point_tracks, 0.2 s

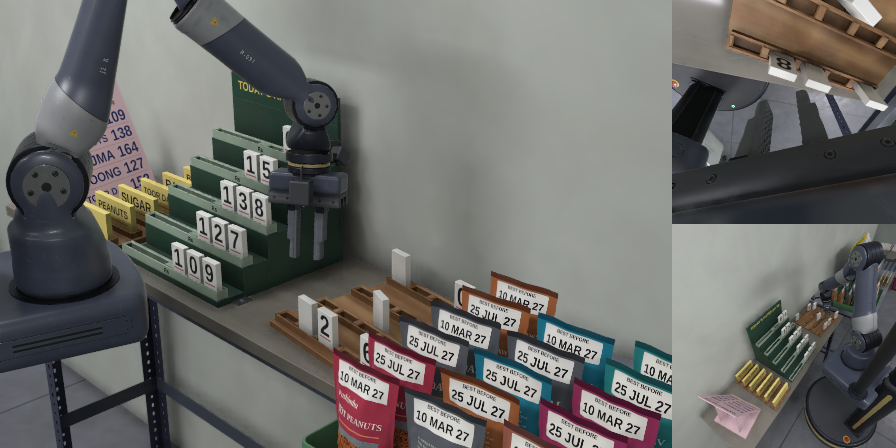R -44 40 1549, -3 98 21, 96 9 -27, 27. Base. Camera 762, -2 -93 -37
0: (307.9, 171.3, 1.524)
1: (291.2, 247.8, 1.556)
2: (320.5, 250.8, 1.543)
base: (0.000, 0.000, 0.000)

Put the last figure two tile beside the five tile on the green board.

0: (310.6, 174.4, 1.517)
1: (293.5, 251.2, 1.548)
2: (323.5, 253.9, 1.539)
